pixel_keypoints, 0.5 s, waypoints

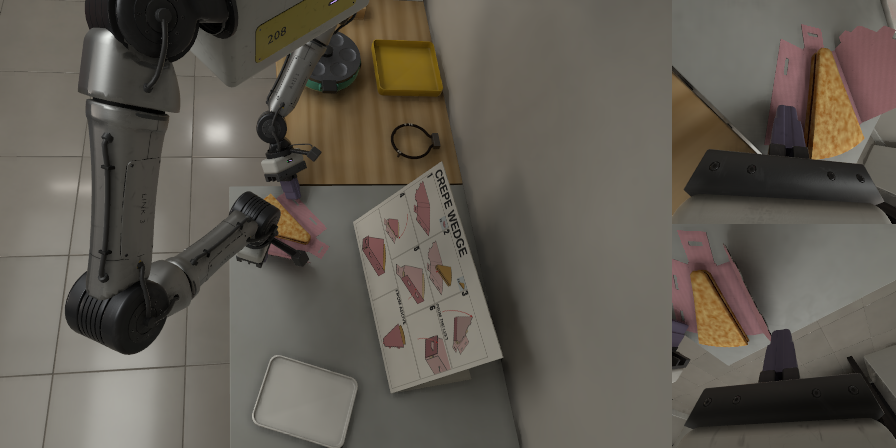R -166 65 1139, -9 45 89, -29 84 -46, 0. L -107 -75 1331, 26 91 33, -65 42 -63, 0. Base. Camera 1190, 14 -43 -89

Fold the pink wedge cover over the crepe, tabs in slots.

R421498502425528503421543500 L442386501453457502459452501 B500500500
